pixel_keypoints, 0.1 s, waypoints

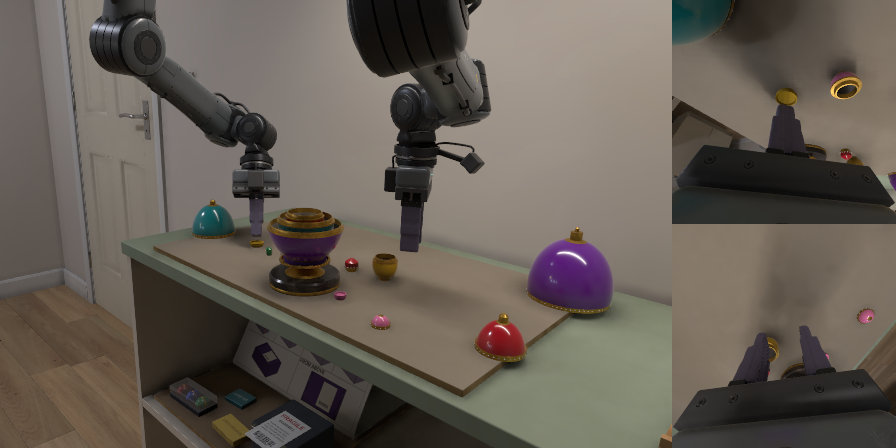R 121 25 842, -2 97 26, -24 24 -94, 41. L -162 13 1063, 3 98 -18, 99 -1 11, 0. Base. Camera 335, 2 -97 -26

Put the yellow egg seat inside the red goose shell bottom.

R578412500575513501572529501 L420430502425515502415515502 B500500500
